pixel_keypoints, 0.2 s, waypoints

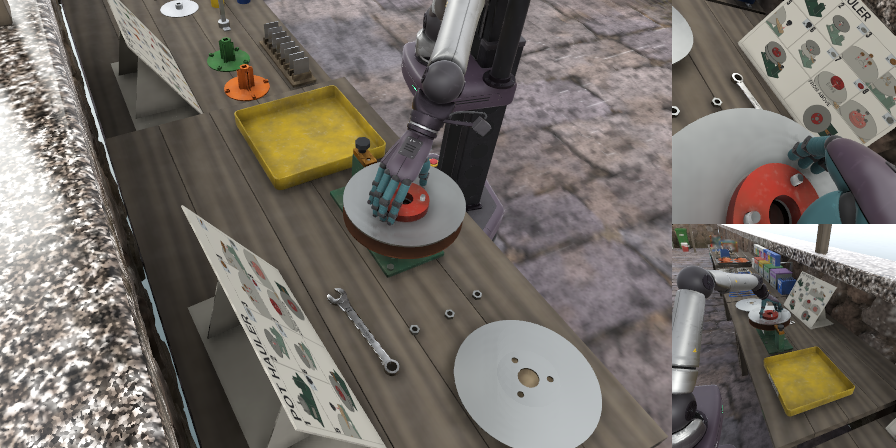R 139 -47 1085, -1 68 73, -60 59 -55, 96, tips 15 -19 119, 21 113 120, 4 113 121, -12 114 117, -28 110 98. Base. Camera 1674, 1 -68 -73

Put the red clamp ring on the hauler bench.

R575394500582441498554486502t500511504i500484505m500484504r500484504l501486509 B500500500
